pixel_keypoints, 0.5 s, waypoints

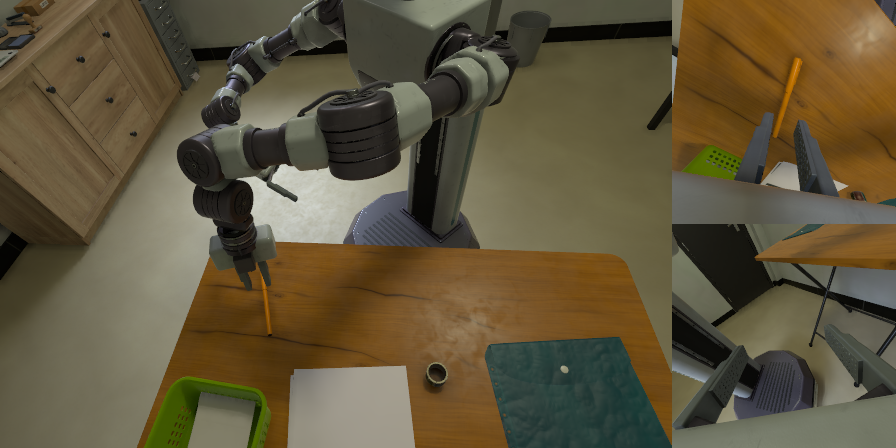R -87 -117 986, 85 52 -6, -51 79 -33, 104. L -157 124 733, 10 72 68, 97 -22 8, 28. Camera 1450, -12 -60 -79

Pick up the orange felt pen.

R433412520480420520457470521 L411544536
